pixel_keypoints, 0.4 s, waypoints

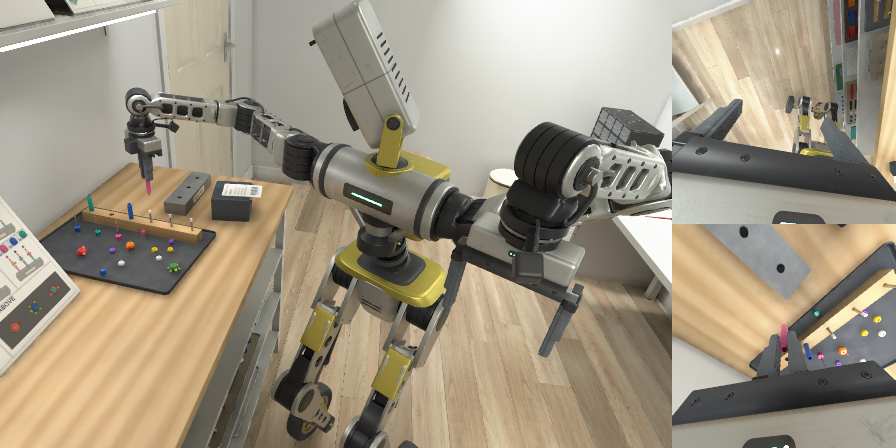R -530 -137 1302, -11 85 52, 73 43 -54, 11. L 193 115 559, -10 85 52, -81 -37 46, 110. Base. Camera 742, 10 -85 -52

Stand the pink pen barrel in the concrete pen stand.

R336365540338421536341425540 L689518500 B500500500
